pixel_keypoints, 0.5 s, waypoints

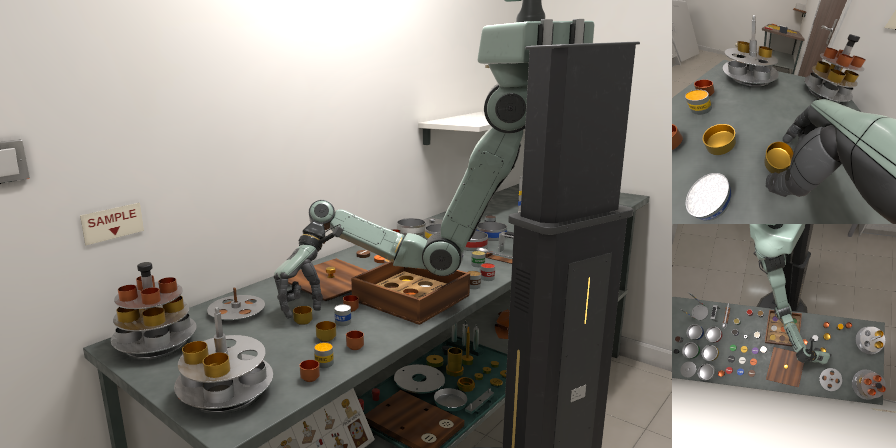R -88 218 1458, 22 98 -5, -88 17 -45, 40, tips 19 16 149, 20 96 150, 8 53 89, -14 49 79. Camera 657, -4 -96 -28

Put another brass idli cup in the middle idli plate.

R457561500475624499458631502t500507500i500490500m500500500r500500500
